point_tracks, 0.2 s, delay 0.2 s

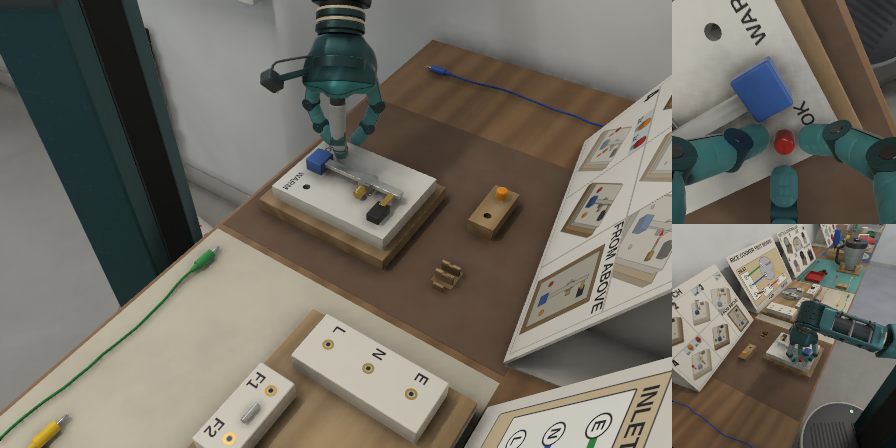R 9 -116 844, 3 70 71, 10 -71 69, 23, tips 0 -20 152, 17 10 152, -18 10 153. Base. Camera 586, -4 -70 -71
0: (339.3, 61.2, 0.759)
1: (340.1, 148.5, 0.829)
2: (343.1, 129.1, 0.859)
3: (0.000, -0.020, 0.152)
4: (0.017, 0.010, 0.152)
5: (-0.018, 0.010, 0.153)
base: (0.000, 0.000, 0.000)

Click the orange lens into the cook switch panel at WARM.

0: (384.5, 51.3, 0.726)
1: (380.6, 143.6, 0.796)
2: (384.8, 122.8, 0.827)
3: (0.000, -0.020, 0.153)
4: (0.018, 0.011, 0.153)
5: (-0.019, 0.010, 0.153)
base: (0.000, 0.000, -0.001)
